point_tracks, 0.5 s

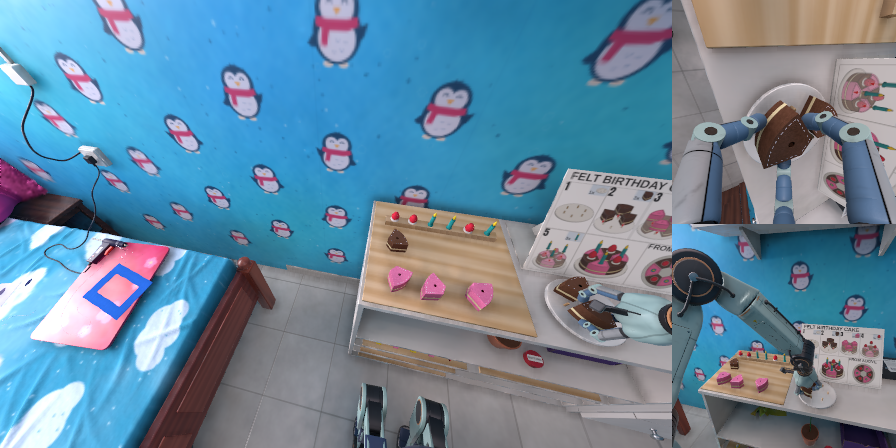R 604 209 525, 12 28 95, 69 -71 12, 46, tips 0 -31 146, 27 15 146, -27 15 146. Base. Camera 615, 0 -64 -77
0: (656.3, 318.5, 0.411)
1: (584.9, 322.9, 0.521)
2: (600.5, 301.6, 0.529)
3: (0.000, -0.031, 0.146)
4: (0.027, 0.015, 0.146)
5: (-0.027, 0.015, 0.146)
base: (0.000, 0.000, 0.000)

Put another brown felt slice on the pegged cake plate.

0: (671.6, 326.4, 0.407)
1: (597.5, 325.7, 0.519)
2: (607.7, 307.8, 0.525)
3: (0.000, -0.028, 0.145)
4: (0.023, 0.013, 0.145)
5: (-0.023, 0.013, 0.145)
